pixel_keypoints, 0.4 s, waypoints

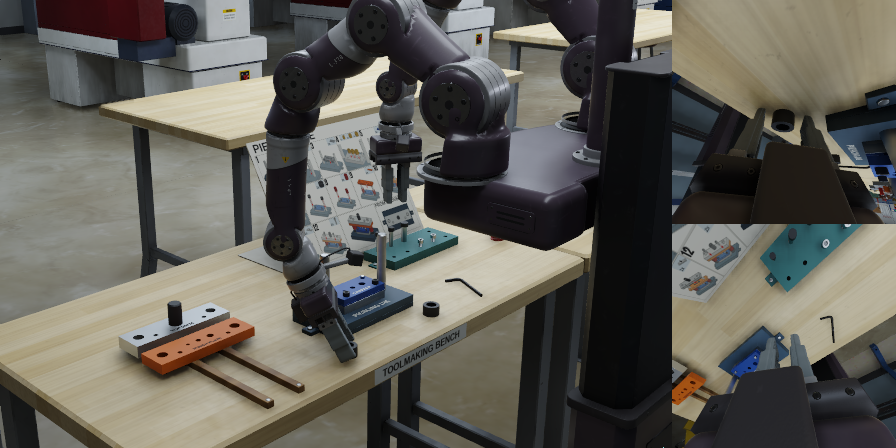R 119 -57 1838, 1 94 33, 96 -10 25, 20. L 16 210 1573, 45 84 30, -2 -33 94, 52. Base. Camera 736, 0 -94 -33

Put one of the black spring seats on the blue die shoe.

R558370500547458500568455500 L476595500507674487508684513 B500500500
